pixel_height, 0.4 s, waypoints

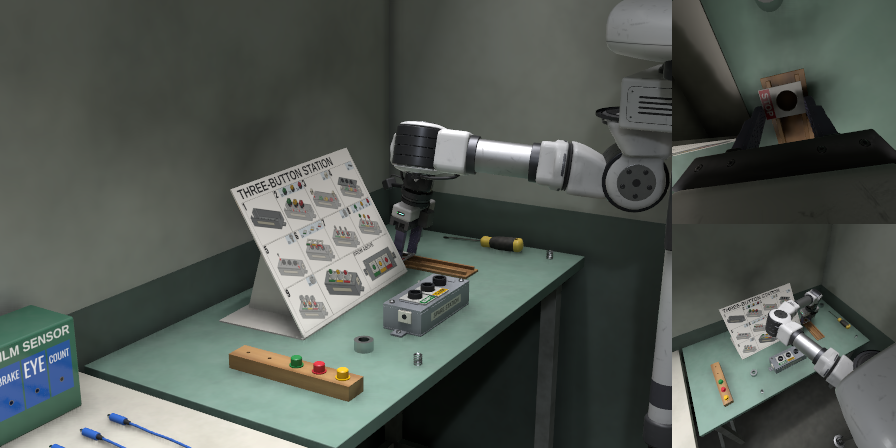R 145 647 2008, -17 98 11, 56 1 83, 55. Camera 675, 0 28 96, 100 1 0

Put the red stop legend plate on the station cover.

R411228089500482500496
